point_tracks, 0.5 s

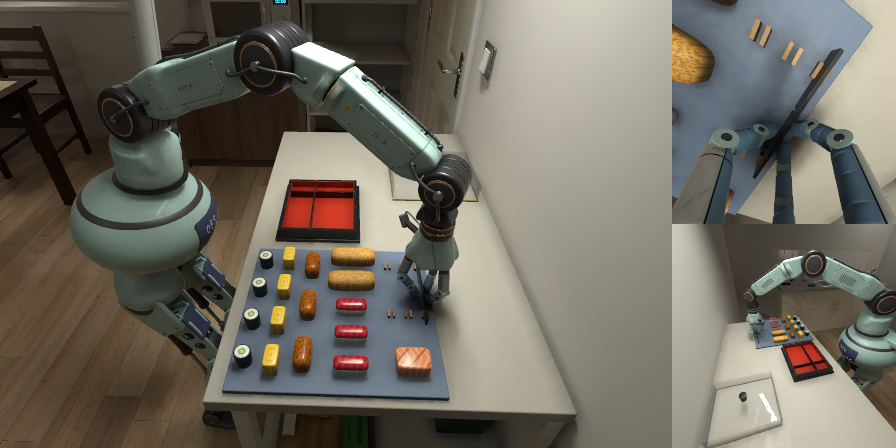R 176 131 826, -1 79 62, 100 3 -3, 20, tips 0 -18 147, 16 9 147, -16 9 147. Base. Camera 641, 0 -79 -62
0: (432.4, 243.4, 0.752)
1: (413.3, 288.7, 0.826)
2: (433.3, 289.4, 0.825)
3: (0.000, -0.018, 0.147)
4: (0.016, 0.009, 0.147)
5: (-0.016, 0.009, 0.147)
base: (0.000, 0.000, 0.000)

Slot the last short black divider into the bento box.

0: (432.4, 243.7, 0.752)
1: (416.3, 289.1, 0.827)
2: (430.4, 289.5, 0.826)
3: (0.000, -0.013, 0.147)
4: (0.011, 0.006, 0.147)
5: (-0.011, 0.006, 0.147)
